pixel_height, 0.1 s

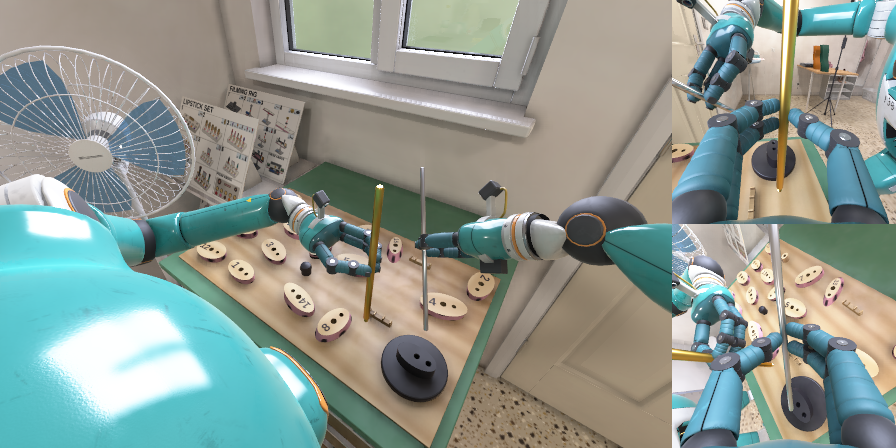R 153 352 378, -51 63 59, 86 41 31, 3, tips 0 -10 145, 12 10 146, -12 11 146. L 50 358 339, 69 0 -72, -72 -1 -69, 7, tips 0 13 145, 12 -12 145, -12 -12 146. Base. Camera 564, -1 63 78, 100 1 0

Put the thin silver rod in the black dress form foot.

R438246237525477509497t500508497i500492497m500494497 L381271207500496500493t500492497i500508497m500508497 B500500500
